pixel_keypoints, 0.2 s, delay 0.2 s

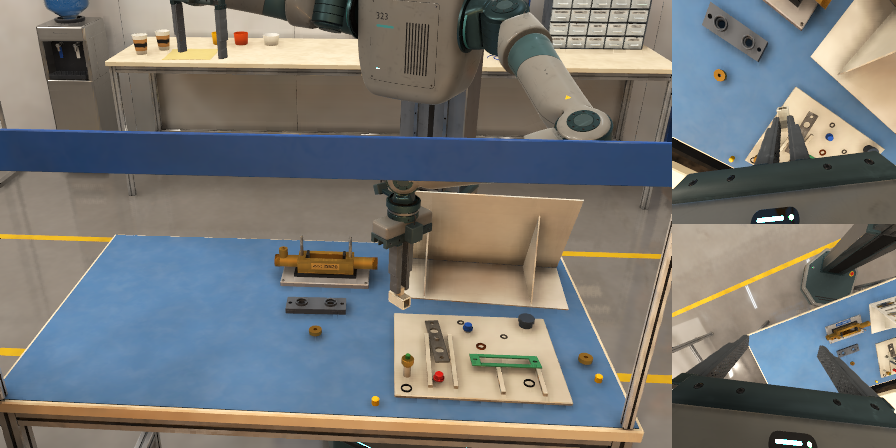R -338 -439 1689, 0 89 45, 83 25 -49, 128. L 136 131 1433, 0 89 45, 79 -28 55, 13. Base. Camera 889, 0 -89 -45

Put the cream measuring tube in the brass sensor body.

R362166500 L531483560534550558527558558 B500500500
